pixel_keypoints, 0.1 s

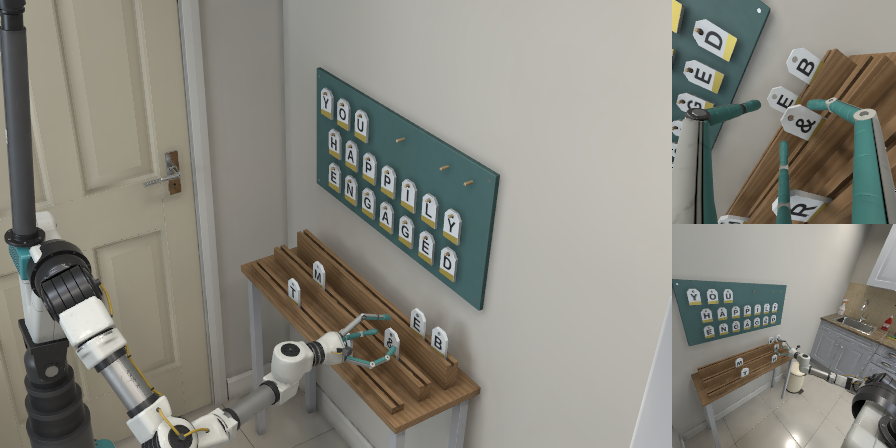R 126 284 2226, 83 -17 53, -12 88 47, 80, tips 0 -47 199, 40 23 199, -41 23 200. Base. Camera 1536, 1 -85 -52

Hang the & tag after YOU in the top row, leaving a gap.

R515675505556634505550684506t500499500i500500500m500500500 B500500500
